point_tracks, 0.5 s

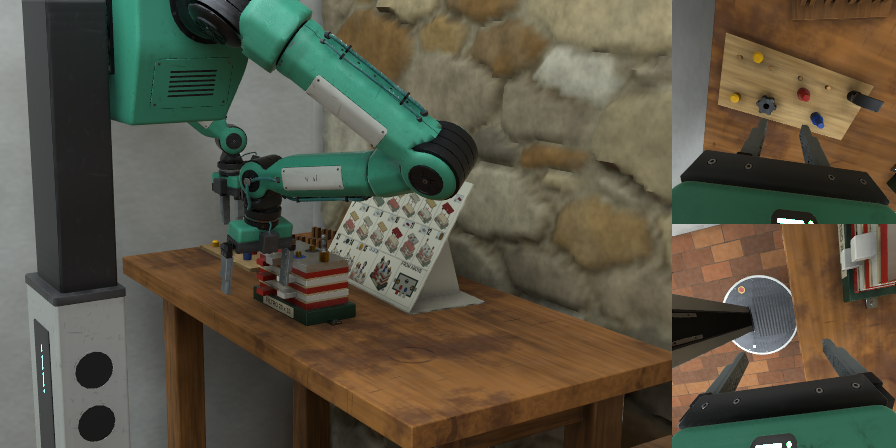R -149 108 1898, -11 93 36, 85 -10 52, 110. L -261 -6 2570, 0 98 21, 64 17 -75, 48. Base. Camera 1457, 0 -98 -21
0: (260.2, 221.4, 1.855)
1: (223.1, 286.0, 1.864)
2: (285.3, 277.0, 1.932)
10: (230.6, 173.4, 2.545)
11: (239.1, 222.7, 2.545)
12: (223.9, 218.3, 2.595)
base: (0.000, 0.000, 0.000)

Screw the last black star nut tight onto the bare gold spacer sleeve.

0: (260.3, 221.3, 1.855)
1: (223.1, 285.9, 1.864)
2: (285.3, 276.9, 1.932)
10: (226.1, 183.0, 2.586)
11: (238.5, 230.6, 2.597)
12: (216.0, 228.0, 2.626)
